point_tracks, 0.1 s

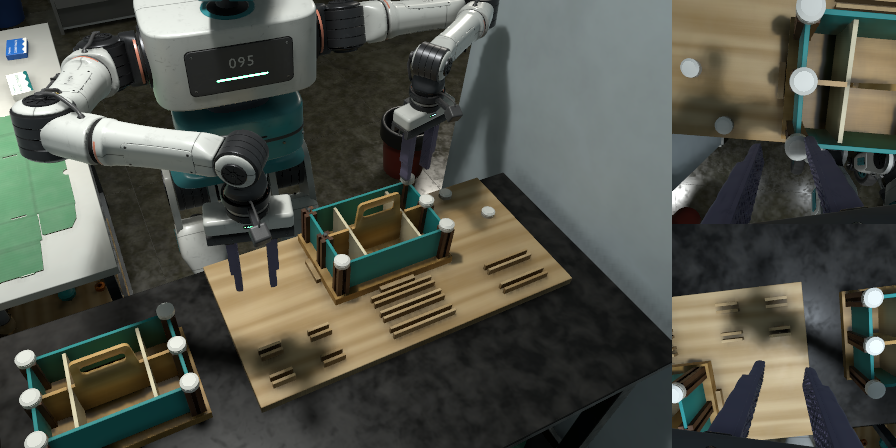R -133 92 975, -3 69 72, -98 12 -14, 44. L 173 -122 1280, -2 69 72, -78 44 -44, 48. Base. Camera 986, 2 -69 -72
0: (249.1, 228.7, 0.888)
1: (274.3, 275.9, 0.979)
2: (235.4, 280.9, 0.970)
10: (421.3, 121.5, 1.194)
11: (403.1, 173.0, 1.265)
12: (425.6, 160.7, 1.295)
base: (0.000, 0.000, 0.000)

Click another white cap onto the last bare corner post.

0: (249.3, 228.4, 0.888)
1: (274.4, 275.7, 0.979)
2: (235.6, 280.7, 0.970)
10: (438.9, 114.7, 1.208)
11: (418.9, 165.1, 1.281)
12: (442.8, 154.7, 1.308)
